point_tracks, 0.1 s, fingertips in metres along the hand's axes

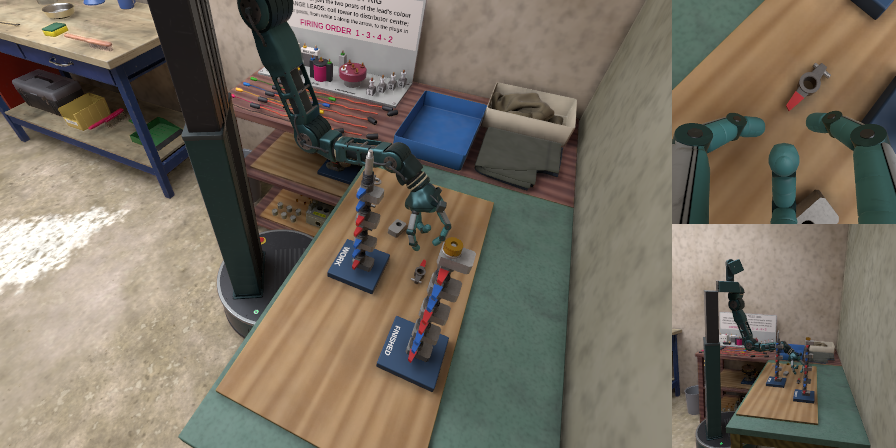R 240 49 1031, 7 96 29, -96 -1 26, 41, tips 0 -30 147, 30 17 153, 19 -11 99. Base. Camera 842, 2 -68 -73
0: (422.8, 198.1, 0.996)
1: (434.3, 241.2, 1.023)
2: (411.5, 240.6, 1.039)
3 thumb: (0.000, -0.030, 0.147)
4 index: (0.030, 0.017, 0.153)
5 middle: (0.019, -0.011, 0.099)
base: (0.000, 0.000, 0.000)

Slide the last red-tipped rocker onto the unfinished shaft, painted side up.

0: (423.0, 198.8, 0.996)
1: (434.4, 241.8, 1.023)
2: (411.7, 241.3, 1.039)
3 thumb: (0.000, -0.031, 0.147)
4 index: (0.030, 0.017, 0.152)
5 middle: (0.019, -0.010, 0.099)
